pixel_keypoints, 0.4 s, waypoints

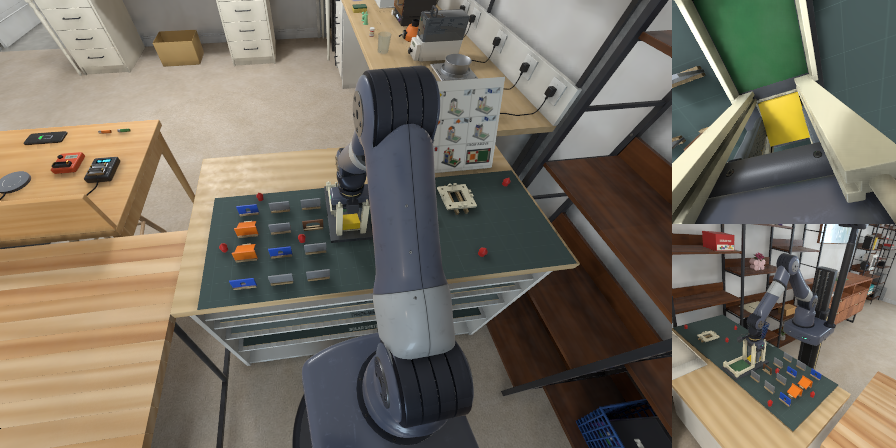R 43 -16 889, 2 61 79, 99 -10 6, 53. Base. Camera 747, 0 -60 -80

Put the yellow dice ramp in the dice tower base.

R514449497503492498523488497 B500500500
